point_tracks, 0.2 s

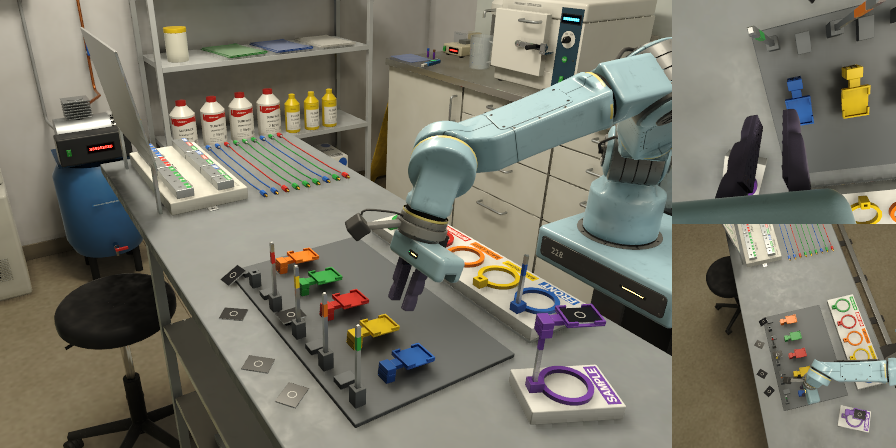R 87 95 823, -27 92 28, -50 -38 78, 20. Base. Camera 612, -1 -90 -44
0: (425.2, 211.6, 0.790)
1: (406.4, 298.8, 0.807)
2: (389.6, 285.2, 0.838)
base: (0.000, 0.000, 0.000)

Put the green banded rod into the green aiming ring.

0: (399.4, 218.9, 0.767)
1: (381.3, 308.6, 0.785)
2: (364.8, 294.4, 0.816)
